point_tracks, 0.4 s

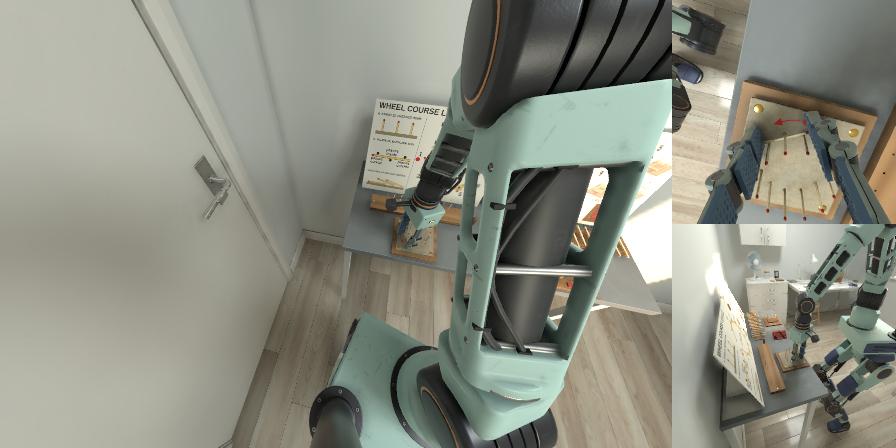R 219 39 699, 1 54 84, -29 -80 52, 46. Camera 649, 0 -54 -84
0: (416.7, 213.2, 0.598)
1: (410.1, 244.4, 0.682)
2: (400.5, 226.9, 0.716)

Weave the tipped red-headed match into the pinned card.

0: (416.7, 213.3, 0.599)
1: (411.3, 246.6, 0.678)
2: (399.3, 225.1, 0.720)
